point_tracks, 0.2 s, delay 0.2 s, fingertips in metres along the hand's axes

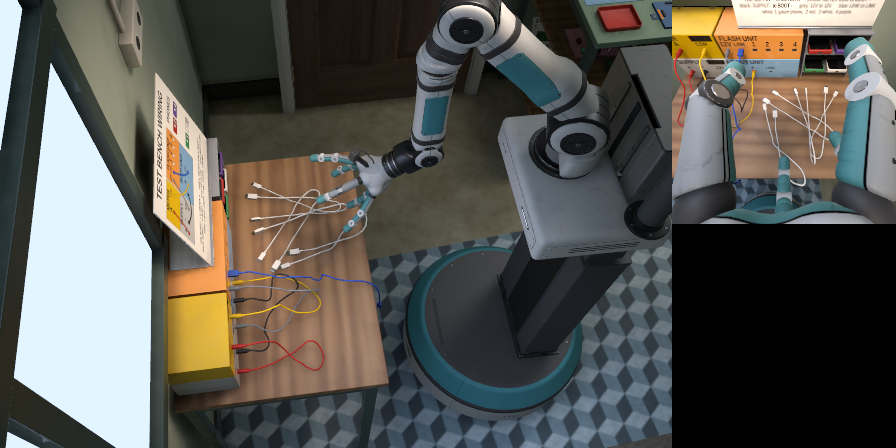R 0 -76 1600, -81 38 44, 38 -23 90, 135, tips 0 -79 150, 96 -31 141, 43 60 151, -43 60 151, -89 -29 145. Base. Camera 2360, 0 -50 -87
0: (376.5, 171.2, 1.547)
1: (322.2, 197.7, 1.530)
2: (346.6, 185.9, 1.669)
3 thumb: (0.000, -0.079, 0.150)
4 index: (0.096, -0.031, 0.141)
5 middle: (0.043, 0.060, 0.151)
6 ring: (-0.043, 0.060, 0.151)
7 little: (-0.089, -0.029, 0.145)
base: (0.000, 0.000, 0.000)

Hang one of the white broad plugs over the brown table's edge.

0: (376.5, 171.2, 1.547)
1: (320.2, 198.6, 1.520)
2: (348.3, 185.1, 1.680)
3 thumb: (0.000, -0.091, 0.147)
4 index: (0.113, -0.036, 0.130)
5 middle: (0.052, 0.073, 0.147)
6 ring: (-0.053, 0.073, 0.147)
7 little: (-0.112, -0.036, 0.130)
